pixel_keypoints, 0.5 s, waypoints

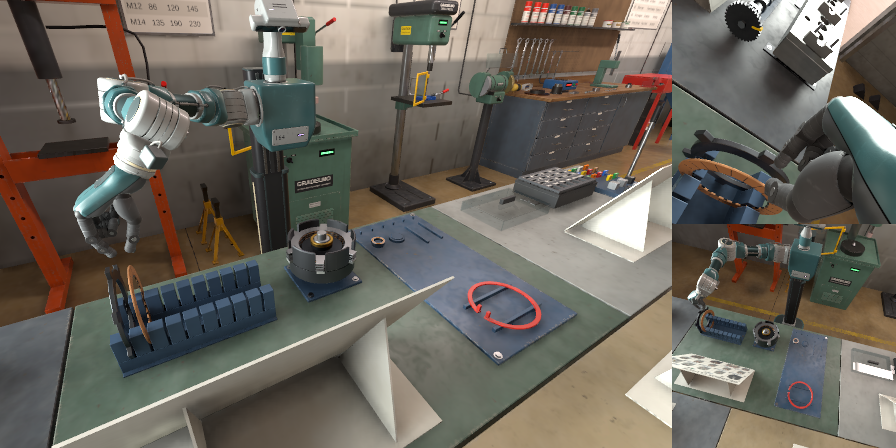R -364 40 553, -1 87 49, -87 23 -43, 3, tips 15 34 124, 16 60 125, 7 43 74, -10 40 66, -21 39 60. Base. Camera 524, 2 -87 -49

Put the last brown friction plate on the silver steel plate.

R272482553302568549285576546t500500500i499500500m500501499r500500500l500500499 B500500500
